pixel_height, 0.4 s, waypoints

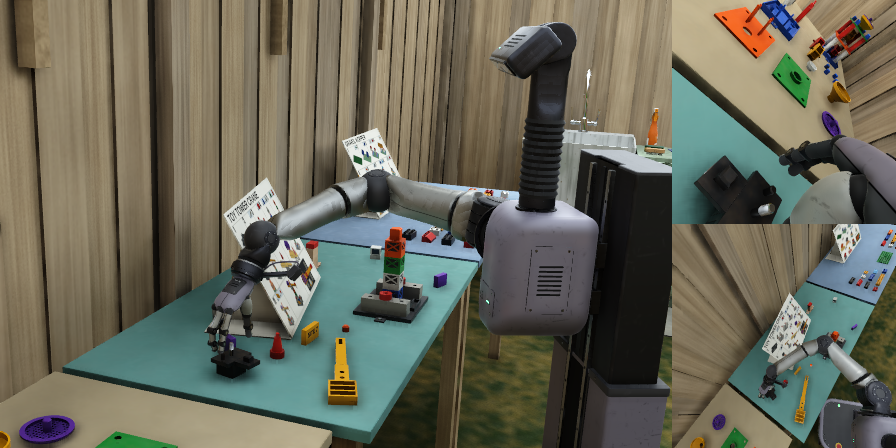R -172 581 1369, 0 100 0, -55 0 -83, 77, tips 12 -6 105, 20 84 106, 5 84 105, -8 34 55. Base. Camera 651, 1 25 97, 100 -4 0

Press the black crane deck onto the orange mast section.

R233355036t500499500i500500500m500500500r500500500 B500500500
